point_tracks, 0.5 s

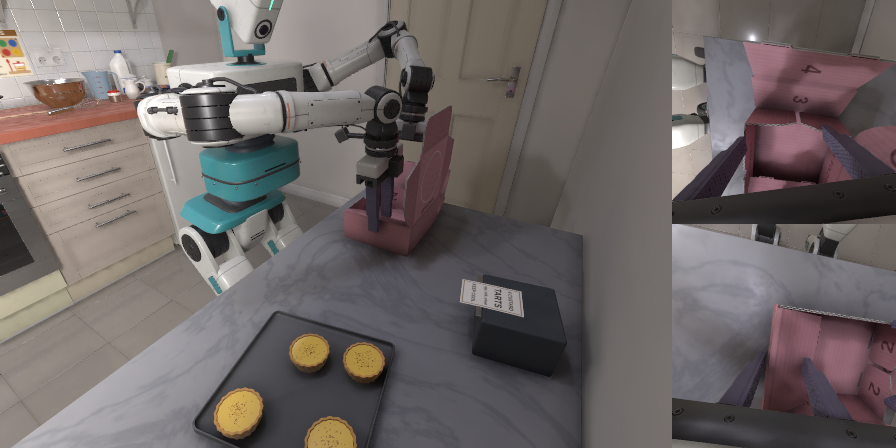R 102 -12 773, 7 81 58, 53 -52 67, 56. L 174 -106 896, -9 93 37, 96 18 -23, 117. Base. Camera 1242, -1 -87 -50
0: (379.7, 170.9, 0.704)
1: (371.6, 226.4, 0.748)
2: (386.2, 209.6, 0.799)
10: (407.3, 138.0, 0.852)
11: (425.6, 187.6, 0.881)
12: (374.6, 179.6, 0.911)
base: (0.000, 0.000, 0.000)

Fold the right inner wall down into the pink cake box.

0: (372.0, 181.4, 0.735)
1: (382.1, 237.6, 0.737)
2: (396.0, 223.1, 0.793)
10: (407.2, 142.8, 0.858)
11: (425.3, 191.9, 0.887)
12: (374.7, 183.8, 0.917)
